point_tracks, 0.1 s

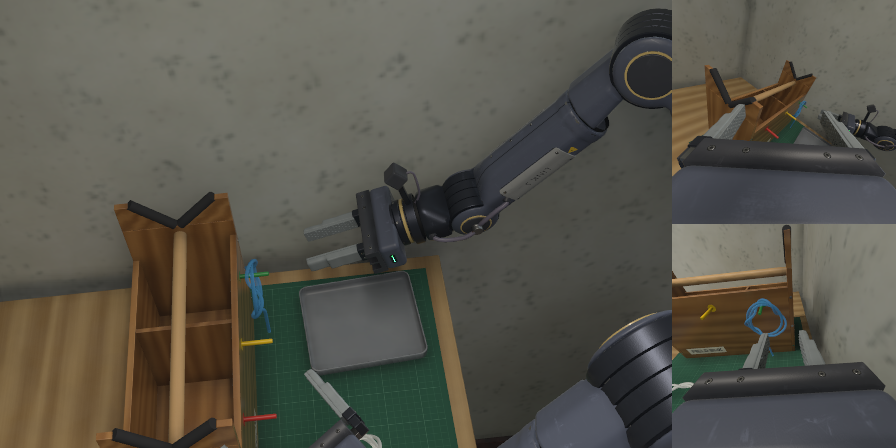R -29 33 1338, -94 28 19, -10 -76 64, 42. L -66 208 1021, -52 -49 70, 75 -65 11, 110. Camera 2007, -6 -63 -77
0: (396.3, 222.7, 1.315)
1: (316.2, 264.6, 1.318)
2: (312.3, 229.7, 1.357)
10: (331.1, 496.4, 0.937)
11: (318.6, 378.1, 1.028)
12: (225.8, 460.4, 1.014)

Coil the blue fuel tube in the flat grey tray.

0: (377.7, 232.3, 1.325)
1: (297.3, 272.4, 1.327)
2: (294.5, 237.1, 1.367)
10: (331.4, 496.4, 0.937)
11: (318.9, 378.0, 1.028)
12: (226.0, 460.1, 1.014)
